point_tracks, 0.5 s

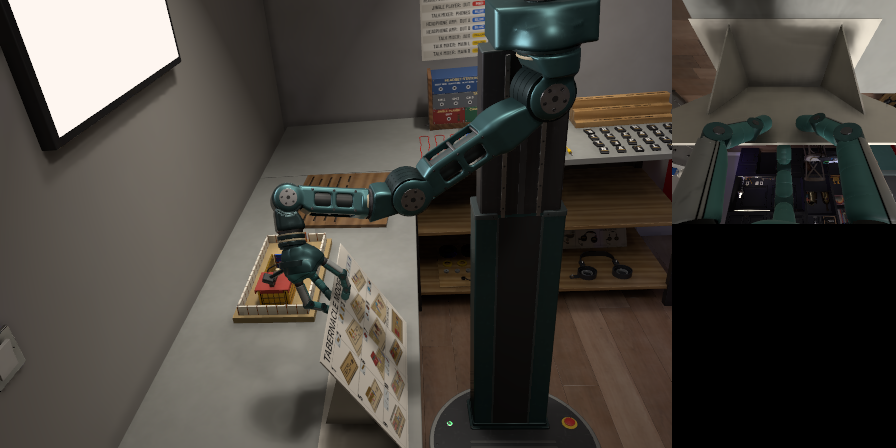R -5 165 1232, 58 73 35, 49 -66 57, 34, tips 0 -25 152, 22 13 152, -22 13 152. Base. Camera 992, -11 -87 -48
0: (299.7, 259.5, 1.190)
1: (326.7, 307.4, 1.217)
2: (338.7, 289.2, 1.247)
3: (0.000, -0.025, 0.152)
4: (0.022, 0.013, 0.152)
5: (-0.022, 0.013, 0.152)
base: (0.000, 0.000, 0.000)

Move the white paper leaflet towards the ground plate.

0: (312.7, 269.5, 1.200)
1: (339.2, 316.8, 1.228)
2: (350.8, 298.5, 1.258)
3: (0.000, -0.026, 0.152)
4: (0.021, 0.013, 0.152)
5: (-0.022, 0.012, 0.152)
